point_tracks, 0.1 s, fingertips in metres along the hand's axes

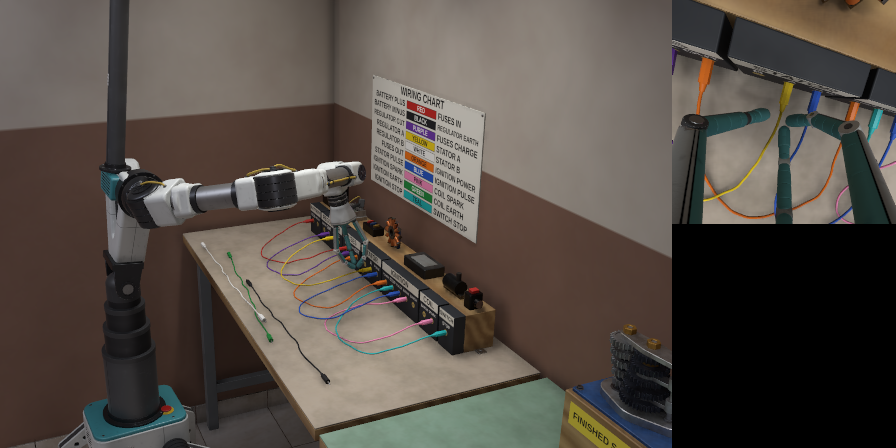R 59 123 2347, 25 91 34, 16 31 -94, 16, tips 0 -26 199, 8 5 199, -7 4 199. Base. Camera 997, 0 -94 -34
0: (344.7, 227.6, 2.307)
1: (353.3, 261.3, 2.364)
2: (355.4, 265.5, 2.330)
3 thumb: (0.000, -0.026, 0.199)
4 index: (0.008, 0.005, 0.199)
5 middle: (-0.007, 0.004, 0.199)
base: (0.000, 0.000, 0.000)

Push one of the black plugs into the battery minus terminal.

0: (327.7, 223.6, 2.277)
1: (336.2, 255.7, 2.345)
2: (341.7, 259.5, 2.315)
4 index: (0.007, 0.004, 0.199)
